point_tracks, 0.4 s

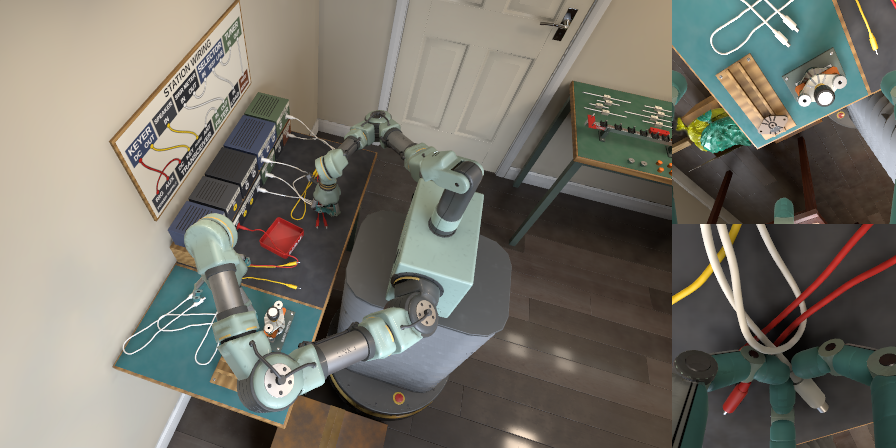R -36 -48 1457, -5 56 83, 96 -21 21, 3, tips 0 -4 131, 12 8 132, -9 4 130. L -244 158 940, -5 56 83, 29 -78 55, 142, tips 0 82 147, 71 -41 147, -71 -41 147. Base. Camera 1190, 5 -56 -83
0: (326.4, 189.4, 1.357)
1: (322.2, 210.5, 1.454)
2: (328.2, 209.3, 1.459)
3: (0.000, -0.004, 0.131)
4: (0.012, 0.008, 0.132)
5: (-0.009, 0.004, 0.130)
10: (222.0, 266.4, 0.841)
11: (245.7, 261.4, 0.985)
12: (215.7, 321.8, 0.896)
13: (0.000, 0.082, 0.147)
14: (0.071, -0.041, 0.147)
15: (-0.071, -0.041, 0.147)
base: (0.000, 0.000, 0.000)

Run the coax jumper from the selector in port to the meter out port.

0: (324.5, 183.6, 1.335)
1: (320.7, 205.4, 1.433)
2: (326.0, 204.2, 1.437)
3: (0.000, 0.001, 0.127)
4: (0.003, 0.002, 0.126)
5: (-0.003, 0.002, 0.126)
